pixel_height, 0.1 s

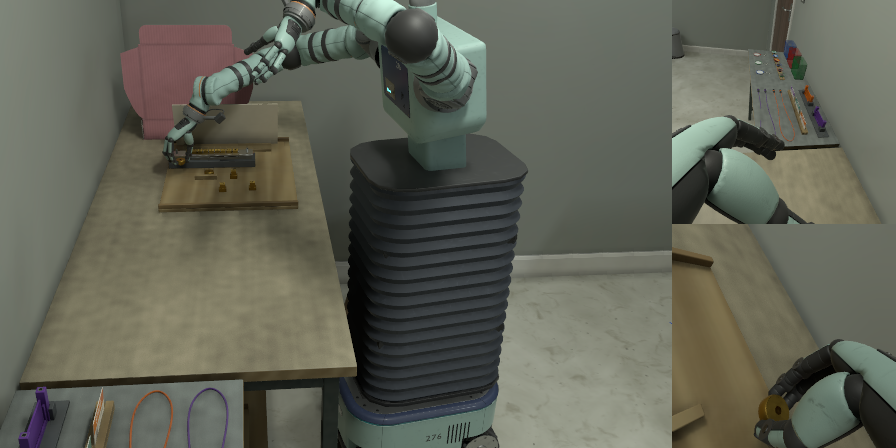R -402 805 1914, 1 100 1, -86 1 -51, 19, tips 13 23 104, 18 54 105, 4 54 105. L -151 402 1441, -78 63 -4, -24 -24 94, 81, tips 13 10 103, 18 -89 104, 3 -89 105. Base. Camera 860, 1 46 89, 100 -2 0

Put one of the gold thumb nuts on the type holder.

R177149068499460500485t501511497i499493498m500497499 L251063458500500500500 B500500500
